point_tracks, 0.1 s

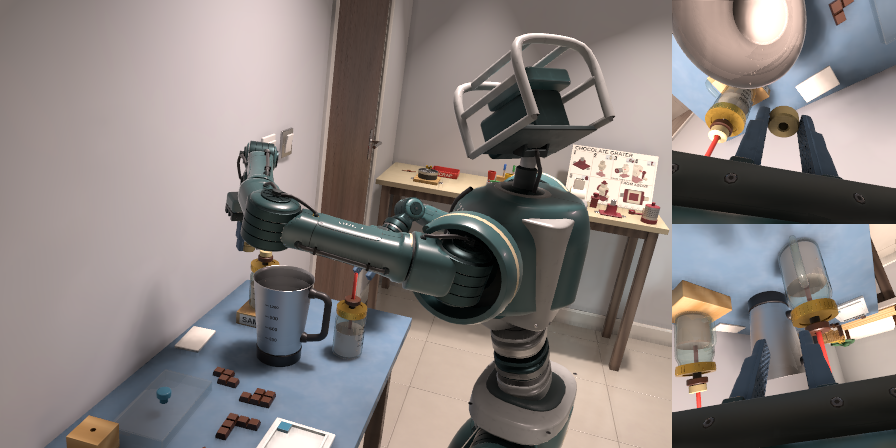R 69 117 1441, -58 74 -35, 73 27 -63, 32. L -193 44 1297, -18 87 46, -88 7 -48, 30. Base. Camera 745, 10 -94 -33
0: (389.7, 234.4, 1.483)
1: (355.3, 267.4, 1.457)
2: (371.2, 274.1, 1.425)
10: (254.4, 194.4, 1.242)
11: (237.1, 243.6, 1.285)
12: (258.4, 241.7, 1.309)
base: (0.000, 0.000, 0.000)

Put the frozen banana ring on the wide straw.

0: (389.9, 234.5, 1.483)
1: (355.5, 267.4, 1.457)
2: (371.3, 274.2, 1.425)
10: (276.6, 184.4, 1.241)
11: (259.4, 233.6, 1.287)
12: (280.1, 232.5, 1.307)
